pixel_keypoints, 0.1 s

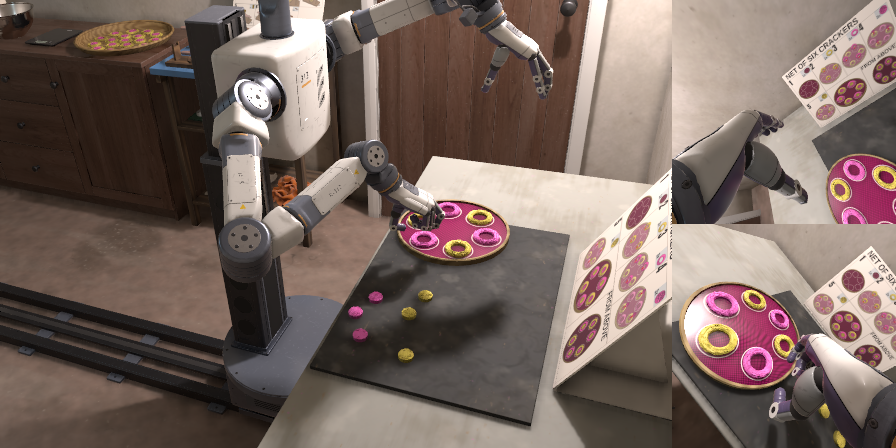R 177 17 1474, 5 84 54, 100 -3 -6, 27, tips 16 18 107, 16 77 108, 6 43 74, -10 40 66, -21 39 60. L 369 -278 1377, 6 84 54, -92 -16 35, 96, tips 15 12 123, 21 -106 124, 4 -106 125, -13 -107 122, -28 -104 102. Base. Camera 894, -6 -84 -54

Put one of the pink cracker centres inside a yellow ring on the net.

R573450486564522485581519489t500500500i500498499m500500500r500500500l500500499 L681213500 B500500500
